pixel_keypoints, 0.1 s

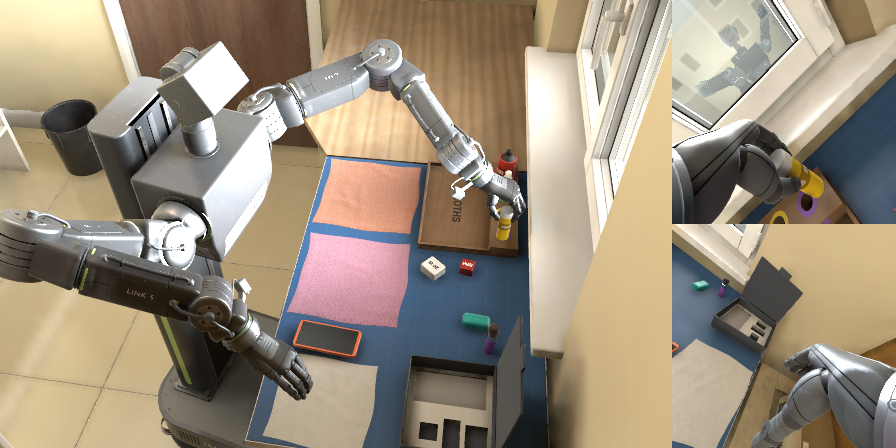R -94 261 1165, 4 68 73, 92 25 -29, 81, tips 13 -10 103, 18 89 104, 3 90 105, -11 90 102, -24 88 86. L 388 -16 1540, 21 71 67, -94 -3 33, 21, tips 13 -21 104, 17 -56 106, 3 -55 106, -10 -47 102, -23 -50 92. Base. Camera 1247, -5 -69 -72

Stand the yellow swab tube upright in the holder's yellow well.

R437665500419710500471737500 L669399529664457526676456530t502482494i499513496m500506498r500499500l500500500 B500500500
